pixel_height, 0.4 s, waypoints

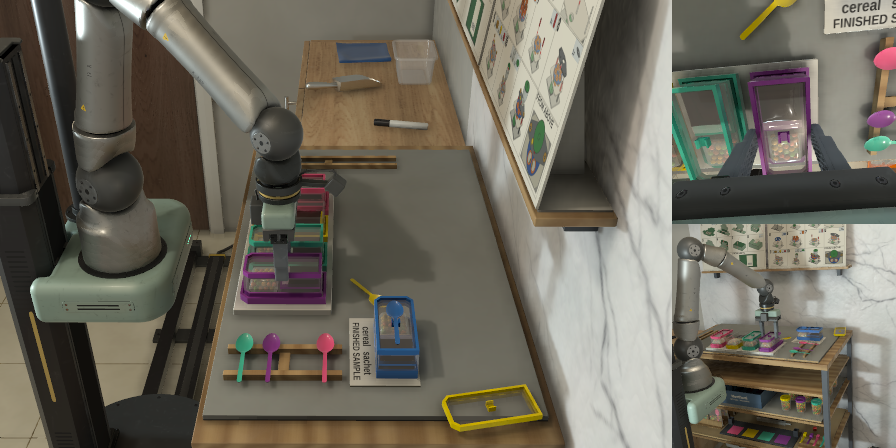R -87 718 1033, 0 100 0, 0 0 -100, 58. Base. Camera 799, 0 53 85, 100 0 0

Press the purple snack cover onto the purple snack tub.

R282258086500500500488
